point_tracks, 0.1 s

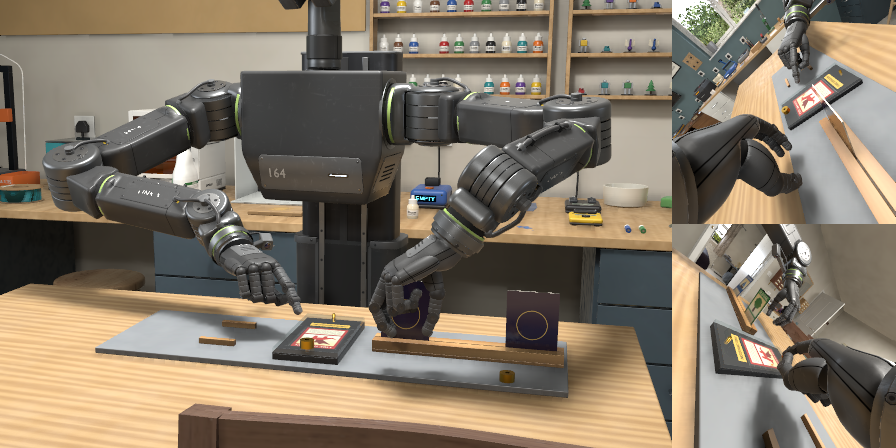R -87 129 1136, 23 95 -21, 49 -30 -82, 0, tips 28 65 79, 24 92 103, 4 34 54, -8 32 50, -19 31 46. L 88 124 997, 0 98 17, 100 1 -6, 30, tips 13 -18 105, 20 -61 105, 5 -61 105, -8 -34 55, -18 -33 50. Base. Camera 354, 0 -99 -17
0: (253.4, 233.6, 1.161)
1: (268.9, 318.4, 1.144)
2: (275.1, 315.4, 1.128)
3: (0.028, 0.065, 0.079)
4: (0.024, 0.092, 0.103)
5: (0.004, 0.034, 0.054)
6: (-0.008, 0.032, 0.050)
7: (-0.019, 0.031, 0.046)
10: (410.0, 227.6, 0.977)
11: (429.1, 326.0, 0.996)
12: (387.4, 325.1, 0.999)
13: (0.013, -0.018, 0.105)
14: (0.020, -0.061, 0.105)
15: (0.005, -0.061, 0.105)
16: (-0.008, -0.034, 0.055)
17: (-0.018, -0.033, 0.050)
base: (0.000, 0.000, 0.000)

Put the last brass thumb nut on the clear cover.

0: (249.0, 234.3, 1.158)
1: (265.3, 319.1, 1.142)
2: (271.9, 316.0, 1.126)
3: (0.027, 0.066, 0.079)
6: (-0.008, 0.031, 0.050)
10: (471.3, 232.3, 0.954)
11: (488.9, 332.0, 0.977)
12: (447.0, 332.9, 0.972)
13: (0.013, -0.018, 0.104)
